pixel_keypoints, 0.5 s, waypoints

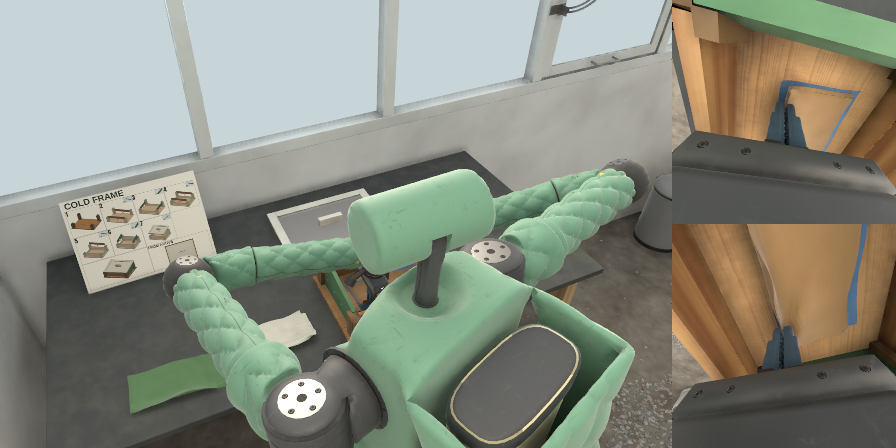R 273 175 1642, 0 73 68, -39 -63 67, 3. L 107 223 1591, 0 73 68, -39 -63 67, 3. Base. Camera 1235, -3 -77 -63

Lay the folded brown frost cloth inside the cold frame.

R591544500589590498585579502 L536571500533605502537617497 B500500500
